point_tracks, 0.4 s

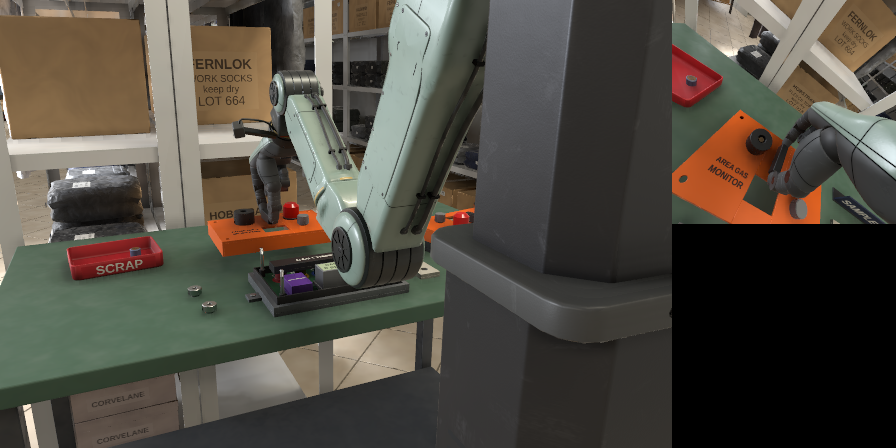R -133 -27 1054, 0 96 28, -40 -26 88, 30, tips 20 23 148, 20 89 150, 8 53 77, -13 51 68. Base. Camera 367, 0 -96 -28
0: (265.0, 148.3, 1.020)
1: (271.0, 212.2, 1.032)
2: (263.8, 206.2, 1.076)
3: (0.020, 0.023, 0.148)
4: (0.020, 0.089, 0.150)
5: (0.008, 0.053, 0.077)
6: (-0.013, 0.051, 0.068)
base: (0.000, 0.000, 0.000)

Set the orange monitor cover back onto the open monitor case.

0: (278.7, 131.7, 0.974)
1: (283.7, 198.0, 0.992)
2: (278.0, 194.1, 1.023)
3: (0.021, 0.045, 0.144)
4: (0.023, 0.067, 0.145)
5: (0.008, 0.054, 0.076)
6: (-0.013, 0.051, 0.067)
